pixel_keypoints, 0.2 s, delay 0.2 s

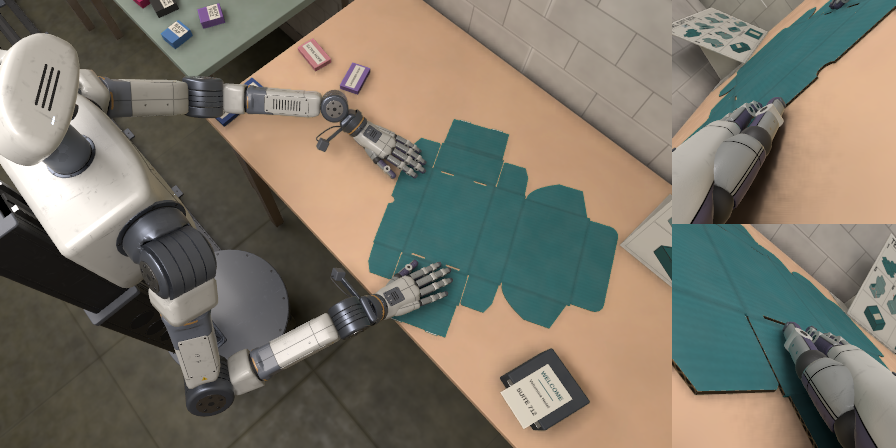R 175 165 1198, 36 21 91, 80 -56 -19, 32, tips 55 104 74, 26 146 95, 4 156 98, -18 147 95, -40 123 86. L 137 -150 1329, 35 51 79, -77 -32 55, 32, tips 56 -104 74, 27 -145 94, 4 -156 98, -18 -147 95, -40 -123 85. Camera 1933, -7 -38 -92

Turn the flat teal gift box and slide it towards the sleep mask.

R555599503559611502572598507t500500500i501497501m501496505r501496505l500499500 L522382503529420501541425509t500500500i500504505m500508509r499503504l500501500
